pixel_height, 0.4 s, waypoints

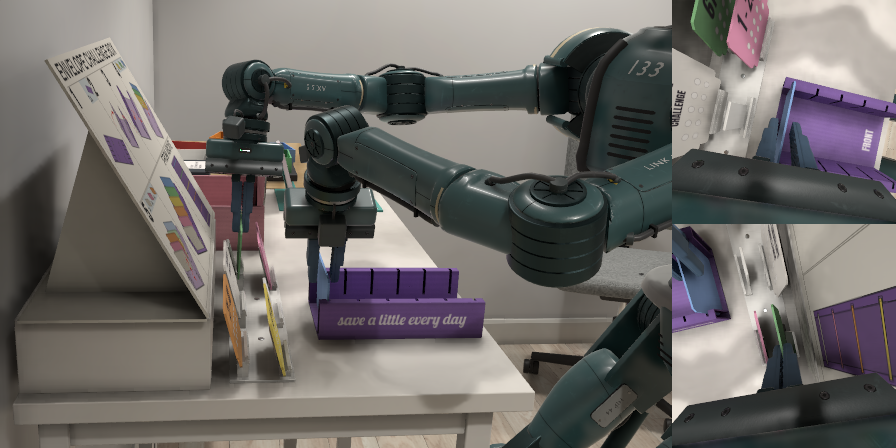R -126 320 1126, -1 96 -27, -99 -5 -13, 1. L -1 343 997, -4 93 37, 99 -1 13, 18. Base. Camera 414, 1 27 96, 100 -4 0

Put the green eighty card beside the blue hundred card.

R252185155500500500499 L313247112499500501500 B500500500
